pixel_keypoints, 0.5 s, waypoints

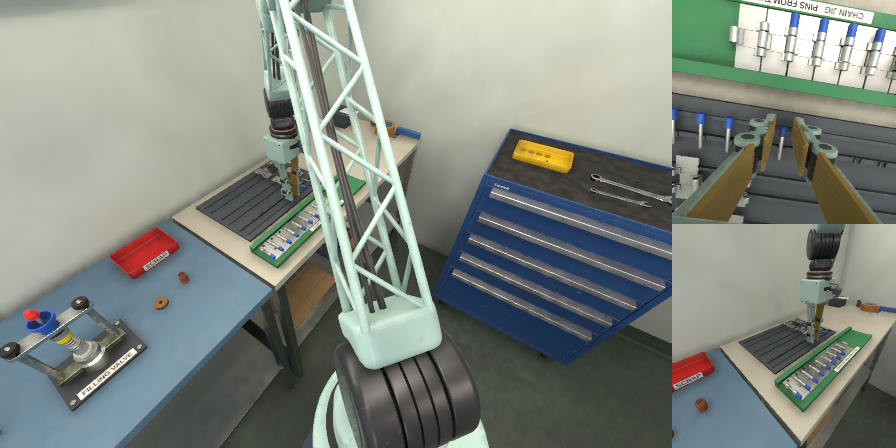R -167 -122 1088, 0 71 70, -55 58 -60, 26. Camera 726, 0 -72 -70

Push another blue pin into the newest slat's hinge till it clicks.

R453417513457454505455459519
